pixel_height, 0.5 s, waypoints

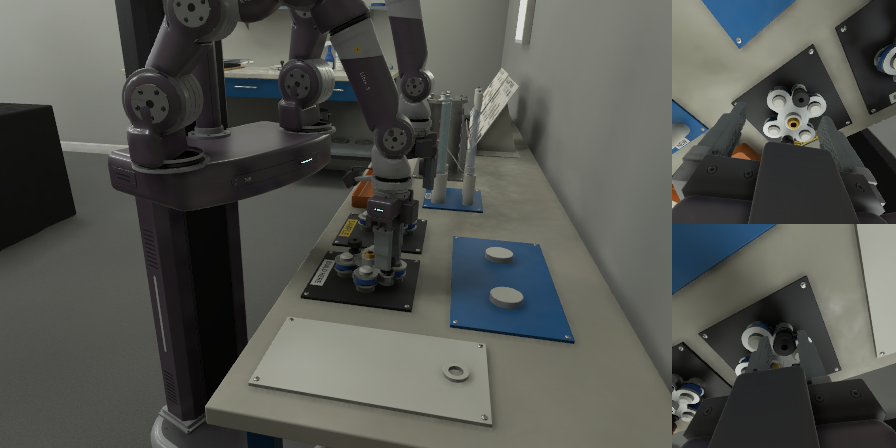R 96 383 795, 0 100 0, -49 0 -87, 35. L 170 329 1051, 0 100 0, -85 0 -52, 94. Base. Camera 447, 0 37 93, 100 -1 0

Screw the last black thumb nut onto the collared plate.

R387257064500361500500 L410186118501499500500 B500500500
